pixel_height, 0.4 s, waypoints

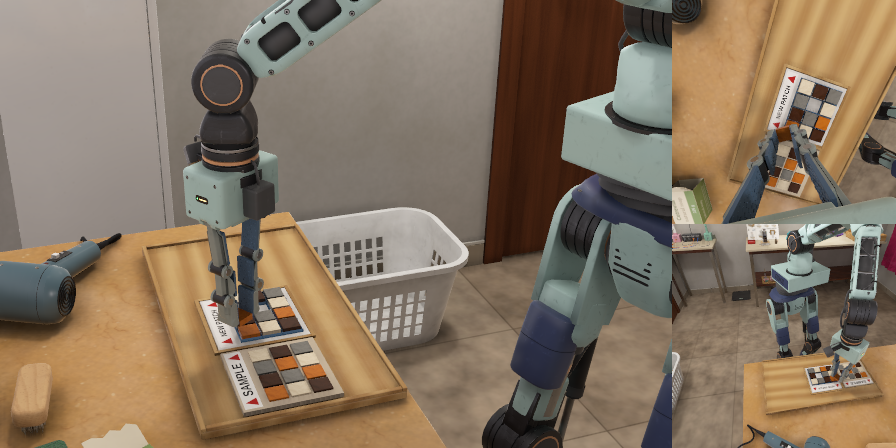R -116 584 969, 0 100 0, 61 0 79, 23. Base. Camera 653, 0 44 90, 100 0 0

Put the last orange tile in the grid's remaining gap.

R250287064500536499497 B500500500
